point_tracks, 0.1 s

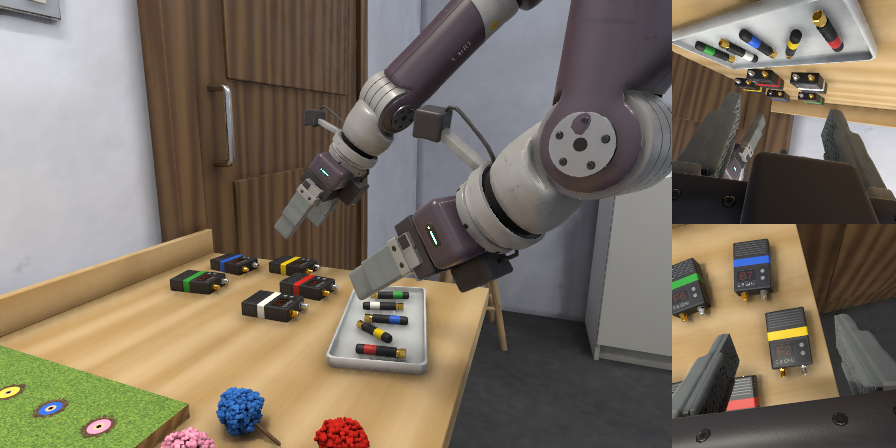R -52 -4 679, -55 70 46, 47 -20 86, 80. L 58 49 439, -49 44 75, -79 15 -60, 70. Camera 228, -1 -98 -22
0: (344.8, 161.2, 0.624)
1: (283.0, 227.0, 0.636)
2: (317.4, 214.4, 0.722)
10: (482.0, 217.9, 0.348)
11: (359.0, 282.0, 0.412)
12: (423.0, 262.7, 0.465)

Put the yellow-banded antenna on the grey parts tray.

0: (353.6, 135.8, 0.610)
1: (287.4, 204.5, 0.616)
2: (326.6, 193.1, 0.714)
10: (495.9, 173.7, 0.332)
11: (355.5, 249.9, 0.389)
12: (438.9, 229.6, 0.457)
